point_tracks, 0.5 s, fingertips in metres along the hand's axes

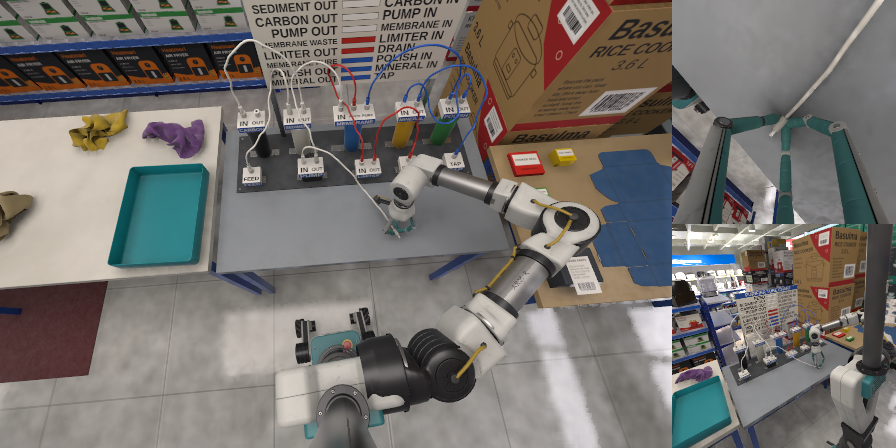R 221 24 1028, 8 45 89, 79 -57 22, 7, tips 0 -13 199, 4 7 197, -4 6 196. Base. Camera 1740, 0 -36 -93
0: (399.1, 213.8, 0.921)
1: (392.4, 231.6, 1.025)
2: (397.9, 227.5, 1.031)
3 thumb: (0.000, -0.013, 0.199)
4 index: (0.004, 0.007, 0.197)
5 middle: (-0.004, 0.006, 0.196)
base: (0.000, 0.000, 0.000)

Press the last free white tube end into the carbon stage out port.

0: (388.3, 205.7, 0.954)
1: (392.0, 231.9, 1.028)
2: (398.0, 227.3, 1.034)
3 thumb: (0.000, 0.007, 0.192)
4 index: (-0.013, -0.008, 0.188)
5 middle: (0.010, -0.006, 0.189)
